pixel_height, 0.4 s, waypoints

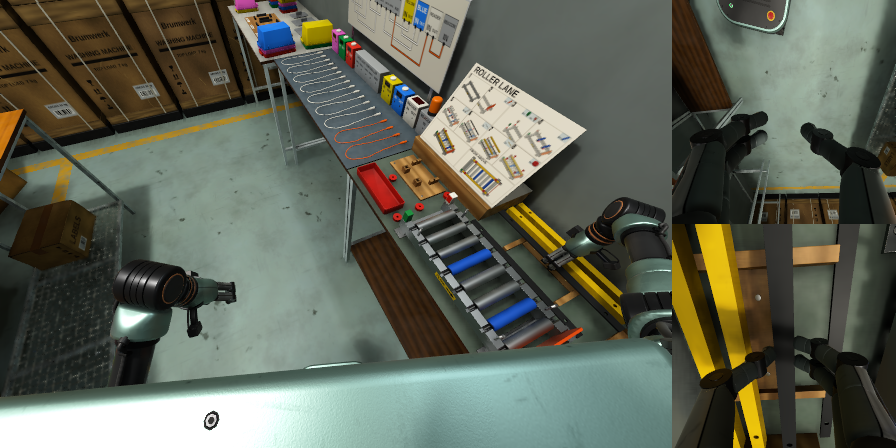R 665 686 323, 0 100 0, -91 0 -40, 17, tips 0 -17 145, 12 17 146, -12 17 146. L -292 601 184, -2 98 20, -97 3 -23, 36, tips 0 27 145, 12 -26 146, -12 -26 147. Base. Camera 731, 0 83 56, 100 0 0

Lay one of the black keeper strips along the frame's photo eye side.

R565258117494500514485t500515494i500489496m500489496 L216298130500500500501t500500500i500499500m500500500 B500500500
